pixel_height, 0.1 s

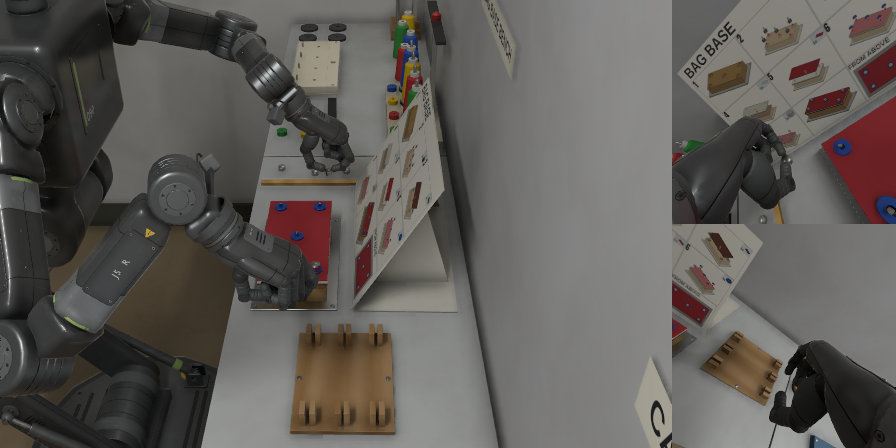R -95 669 749, 0 100 0, 100 0 -3, 15, tips 18 26 107, 17 68 108, 6 43 74, -10 40 66, -21 39 60. L -31 772 1252, 0 100 0, -100 0 3, 4, tips 17 -33 107, 18 -58 108, 6 -45 64, -10 -42 57, -22 -42 51. Base. Camera 862, -1 58 81, 100 2 0

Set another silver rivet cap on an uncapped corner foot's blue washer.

R276303193500500500501t500500500i500500500m500500500r500500500l500500500 L322181104500500500496t500493497i501507497m500500500r500500500l500500500 B500500500
